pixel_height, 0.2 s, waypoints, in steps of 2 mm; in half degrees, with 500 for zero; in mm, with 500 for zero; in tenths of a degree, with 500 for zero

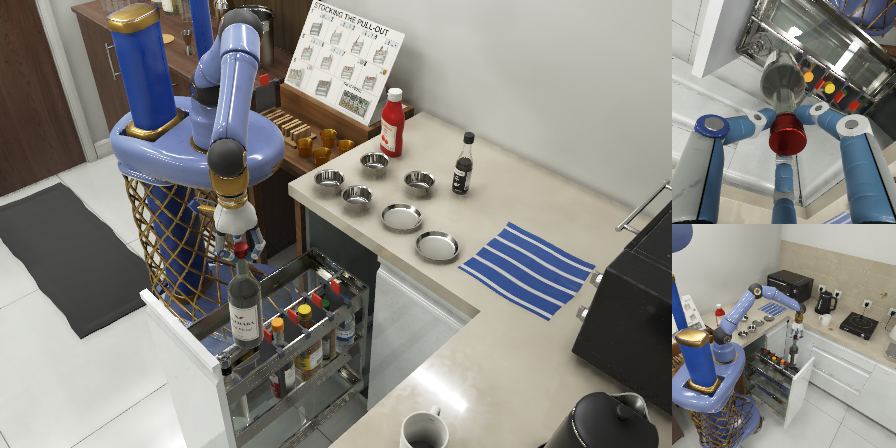R -202 879 937, 0 100 1, 71 -1 70, 20, tips 0 -16 144, 18 9 146, -16 9 145. Base. Camera 1480, 0 65 76, 100 -1 0

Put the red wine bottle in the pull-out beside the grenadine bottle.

R238254300500500500485t500521487i467484476m532486477 B500500500
